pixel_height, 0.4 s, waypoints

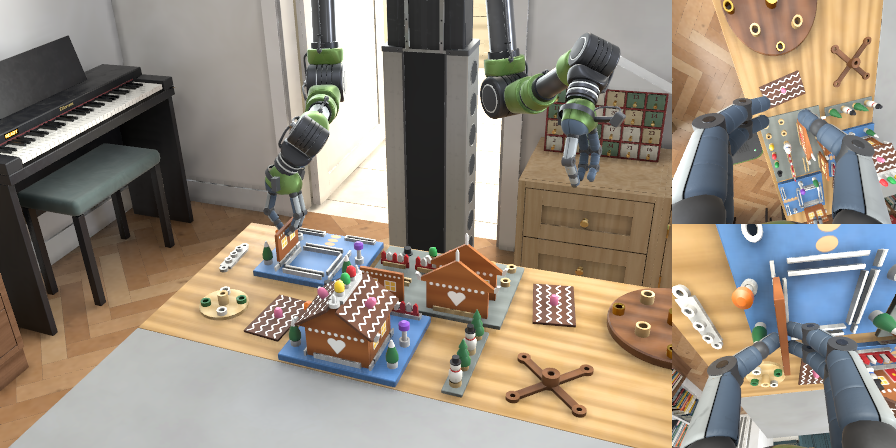R -173 849 1560, -3 98 -18, 92 -5 -40, 3, tips 0 -11 144, 12 9 146, -12 9 146. L 441 657 1351, 5 98 -20, -65 -12 -75, 30, tips 0 24 145, 12 -23 146, -12 -24 147. Base. Camera 951, -3 48 88, 100 7 0

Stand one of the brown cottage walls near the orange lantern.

R287229096499500498497t500513494i500489495m500489495 L579175294500500500501t500500500i500501500m500500500 B500500500
